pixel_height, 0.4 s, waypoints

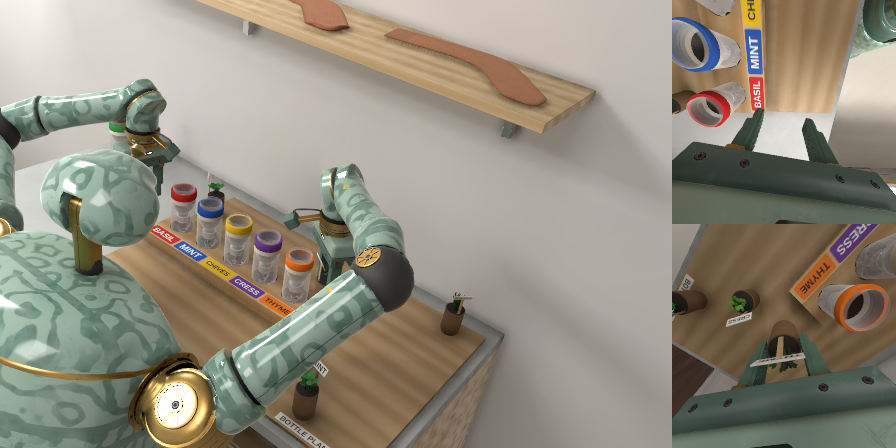R 97 767 1029, 0 100 0, -33 0 94, 42. L -307 748 1236, 0 100 0, -74 0 -67, 54. Base. Camera 929, 8 52 85, 99 -15 0

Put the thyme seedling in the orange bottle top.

R325246227500562501498 L142192182 B500500500
